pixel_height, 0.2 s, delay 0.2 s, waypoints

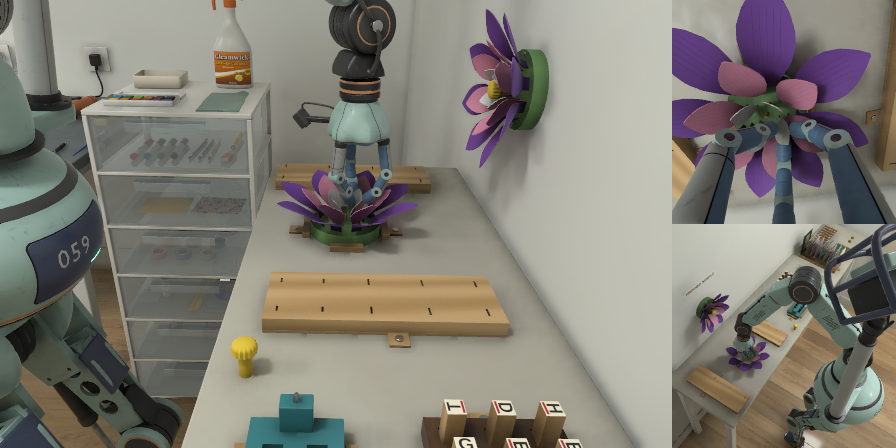R 42 307 735, 2 100 -1, 70 -1 71, 15, tips 0 -16 147, 13 8 147, -14 8 147. Base. Camera 365, 1 44 90, 100 -3 0

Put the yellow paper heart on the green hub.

R359180079501499502502t500500500i501500501m500500500 B500500500
